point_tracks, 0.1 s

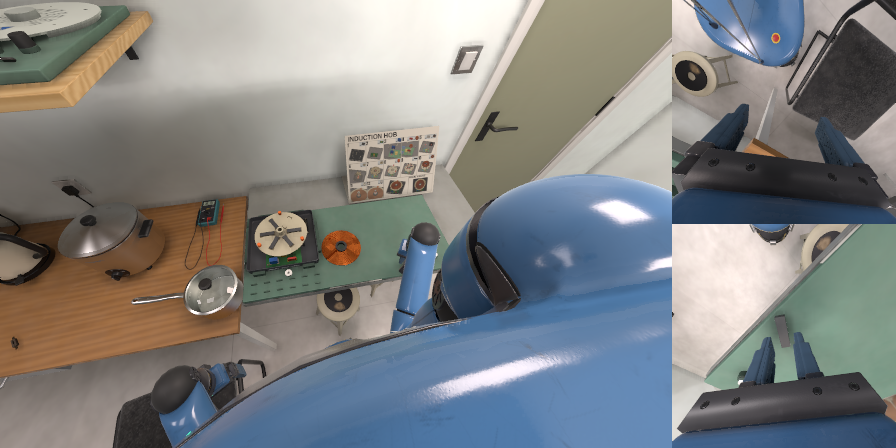R 263 139 830, 5 48 88, -92 -33 23, 29. L -307 445 616, 0 57 82, -79 51 -35, 94. Base. Camera 1620, 0 -57 -82
0: (414.4, 248.2, 0.725)
1: (412.5, 262.9, 0.824)
2: (399.5, 258.0, 0.835)
10: (201.7, 385.8, 0.517)
11: (202.5, 401.1, 0.595)
12: (242.5, 369.4, 0.636)
base: (0.000, 0.000, 0.000)

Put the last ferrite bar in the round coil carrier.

0: (412.5, 251.3, 0.742)
1: (410.9, 265.3, 0.842)
2: (398.1, 260.5, 0.853)
10: (201.7, 385.8, 0.517)
11: (202.5, 401.1, 0.596)
12: (242.5, 369.4, 0.636)
